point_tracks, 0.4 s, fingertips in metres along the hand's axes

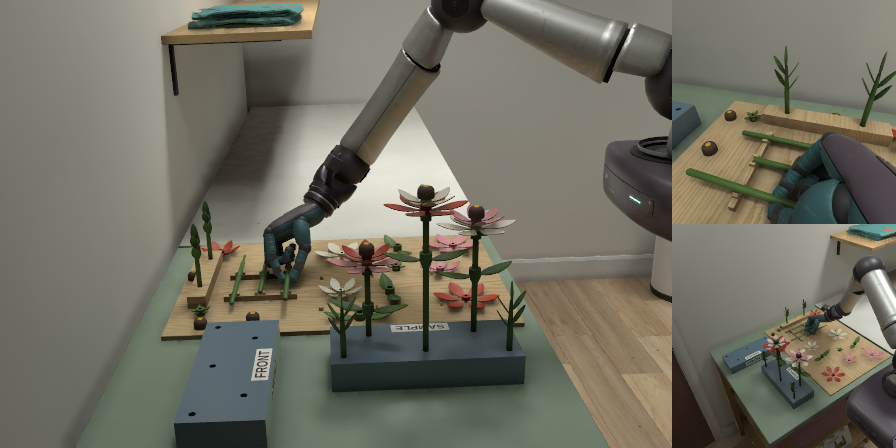R -83 88 1274, 4 95 -30, -100 4 0, 0, tips 15 37 124, 17 54 125, 6 44 71, -10 40 63, -21 39 57. Base. Camera 532, -4 -94 -33
0: (284.8, 208.1, 1.311)
1: (291.7, 274.8, 1.274)
2: (279.9, 275.3, 1.274)
3 thumb: (0.015, 0.037, 0.124)
4 index: (0.017, 0.054, 0.125)
5 middle: (0.006, 0.044, 0.071)
6 ring: (-0.010, 0.040, 0.063)
7 little: (-0.021, 0.039, 0.057)
base: (0.000, 0.000, 0.000)

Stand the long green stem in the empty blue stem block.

0: (287.1, 174.8, 1.239)
1: (294.1, 247.2, 1.223)
2: (281.8, 247.3, 1.222)
3 thumb: (0.017, 0.047, 0.121)
4 index: (0.018, 0.045, 0.121)
5 middle: (0.006, 0.044, 0.066)
6 ring: (-0.010, 0.040, 0.060)
7 little: (-0.021, 0.039, 0.054)
